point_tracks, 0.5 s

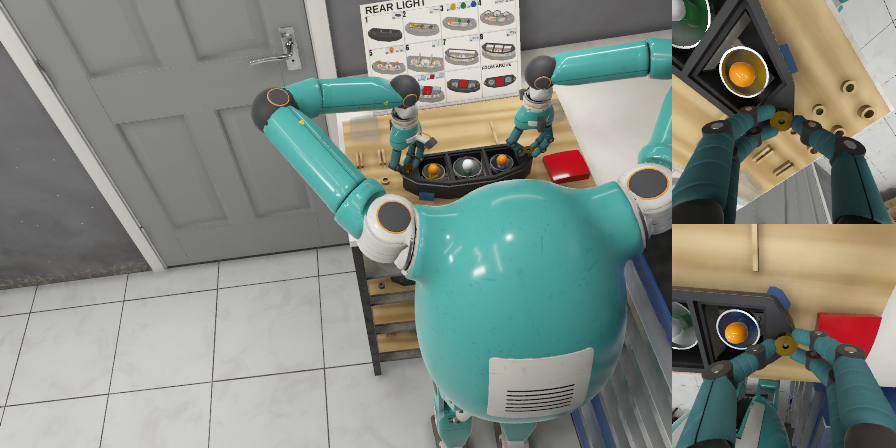R 466 -180 1495, 12 61 79, 97 -23 3, 13, tips 0 -16 145, 12 16 146, -12 13 146. L 174 -142 1512, 12 61 78, -67 63 -39, 13, tips 0 15 144, 12 -17 146, -12 -13 145. Base. Camera 2099, -12 -60 -79
0: (533.8, 112.0, 1.401)
1: (520.5, 150.6, 1.495)
2: (533.8, 147.5, 1.496)
3: (0.000, -0.016, 0.145)
4: (0.012, 0.016, 0.146)
5: (-0.012, 0.013, 0.146)
10: (404.3, 129.3, 1.418)
11: (401.4, 169.1, 1.505)
12: (409.9, 161.0, 1.518)
13: (0.000, 0.015, 0.144)
14: (0.012, -0.017, 0.146)
15: (-0.012, -0.013, 0.145)
base: (0.000, 0.000, 0.000)

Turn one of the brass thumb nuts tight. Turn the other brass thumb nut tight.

0: (533.8, 111.4, 1.401)
1: (517.5, 150.5, 1.494)
2: (536.4, 146.2, 1.496)
3: (0.000, -0.024, 0.145)
4: (0.012, 0.025, 0.146)
5: (-0.012, 0.024, 0.147)
10: (405.0, 129.0, 1.417)
11: (400.4, 170.4, 1.502)
12: (412.3, 159.2, 1.520)
13: (0.000, 0.023, 0.145)
14: (0.012, -0.025, 0.147)
15: (-0.012, -0.022, 0.146)
